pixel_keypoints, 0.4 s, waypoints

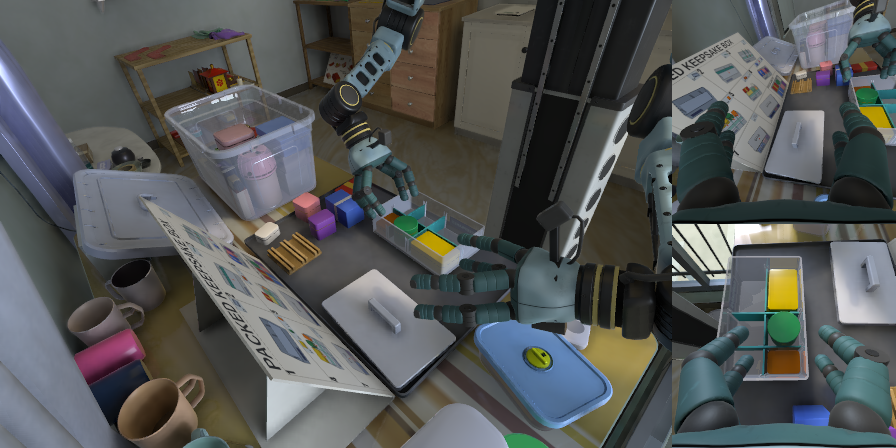R 113 -45 711, 48 88 3, -80 45 -41, 72, tips 19 -44 131, 19 44 131, -19 44 131, -19 -44 131. L 139 59 433, -76 -6 65, 63 -32 71, 112, tips 19 66 131, 19 -66 131, -19 -66 131, -19 66 131. Base. Camera 513, -12 -77 -63

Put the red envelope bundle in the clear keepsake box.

R527371496568440488536464499t500505500i500495500m500494500r500505500 L725597500630540500587608500
